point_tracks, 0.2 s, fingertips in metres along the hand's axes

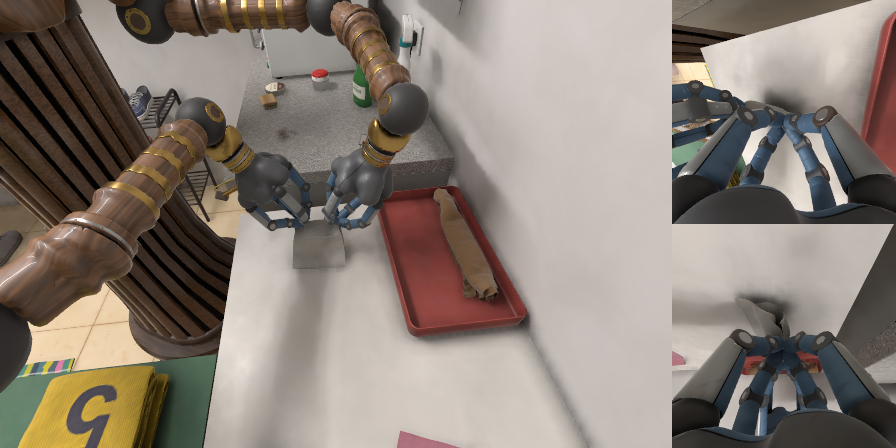R -79 -15 711, 56 58 59, 62 -76 16, 1, tips 0 -13 175, 11 1 174, -1 8 173, -10 -2 173. L 5 -14 705, -37 62 69, 68 -32 66, 2, tips 0 10 174, 11 2 175, 0 -11 174, -12 3 174. Base. Camera 1419, -5 -68 -74
0: (264.4, 182.1, 0.640)
1: (297.7, 220.2, 0.710)
2: (303.7, 213.0, 0.713)
3 thumb: (0.000, -0.013, 0.175)
4 index: (0.011, 0.001, 0.174)
5 middle: (-0.001, 0.008, 0.173)
6 ring: (-0.010, -0.002, 0.173)
10: (360.0, 179.1, 0.622)
11: (340.5, 215.3, 0.712)
12: (334.0, 218.3, 0.698)
13 thumb: (0.000, 0.010, 0.174)
14 index: (0.011, 0.002, 0.175)
15 middle: (0.000, -0.011, 0.174)
16 ring: (-0.012, 0.003, 0.174)
base: (0.000, 0.000, 0.000)

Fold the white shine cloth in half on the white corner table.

0: (259.9, 181.4, 0.625)
1: (295.4, 216.4, 0.702)
2: (301.0, 209.4, 0.704)
3 thumb: (0.000, 0.000, 0.167)
4 index: (-0.008, 0.000, 0.162)
5 middle: (0.000, -0.008, 0.162)
6 ring: (0.007, 0.000, 0.162)
10: (358.0, 177.7, 0.605)
11: (338.4, 210.8, 0.702)
12: (332.3, 214.1, 0.690)
13 thumb: (0.000, 0.001, 0.168)
14 index: (-0.009, 0.000, 0.161)
15 middle: (0.000, 0.009, 0.161)
16 ring: (0.008, 0.000, 0.161)
